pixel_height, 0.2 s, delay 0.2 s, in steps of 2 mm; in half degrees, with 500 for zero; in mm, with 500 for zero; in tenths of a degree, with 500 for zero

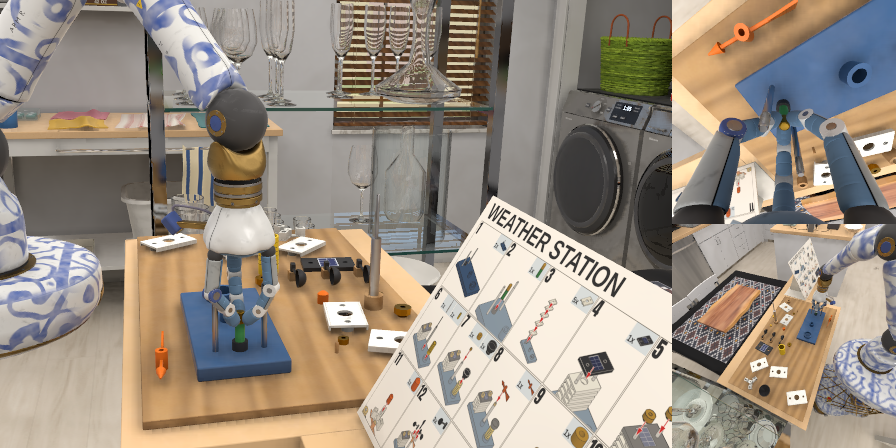R -113 374 905, 1 100 2, 68 -2 73, 6, tips 0 -11 146, 10 6 146, -9 5 146. Base. Camera 1336, 1 27 96, 100 -3 0

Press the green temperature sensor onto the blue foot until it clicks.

R240317478500500500511t500521487i473483478m528486478 B500500500
